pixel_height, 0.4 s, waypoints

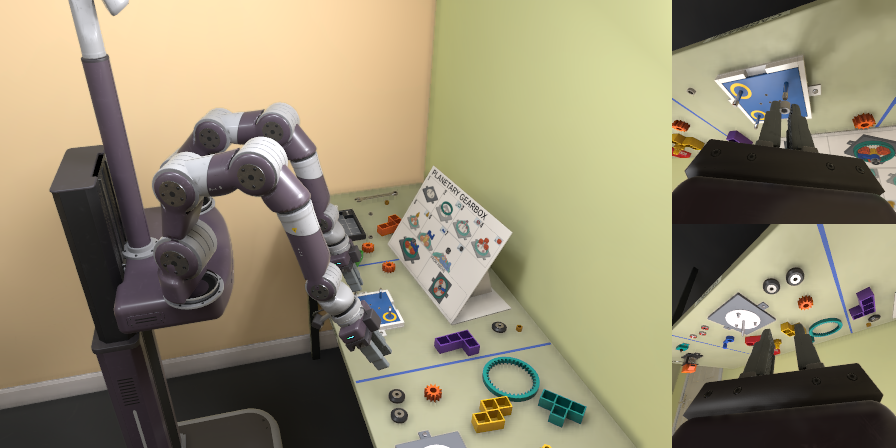R 82 879 878, 54 83 -12, 21 0 98, 31. L 37 961 1238, 37 93 -8, 21 0 98, 14. Base. Camera 1040, -1 52 85, 100 2 0

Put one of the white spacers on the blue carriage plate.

R382356161500500500500 L355286068500500500498 B500500500
